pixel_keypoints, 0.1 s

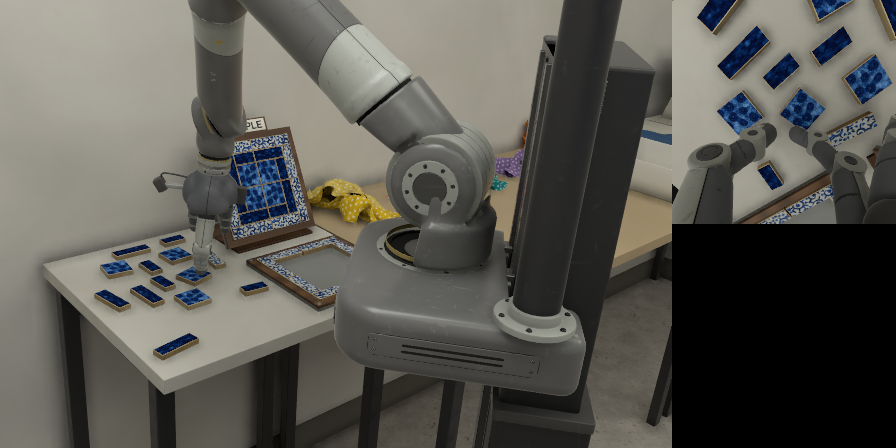R -250 63 1426, -17 91 38, -5 -39 92, 14, tips 0 -21 176, 30 121 160, 0 16 178, -30 125 157. Base. Camera 1482, 6 -92 -39

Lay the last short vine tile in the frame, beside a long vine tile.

R373458503369551505366544497t500502500i500505496m500501500r500499500 B500500500
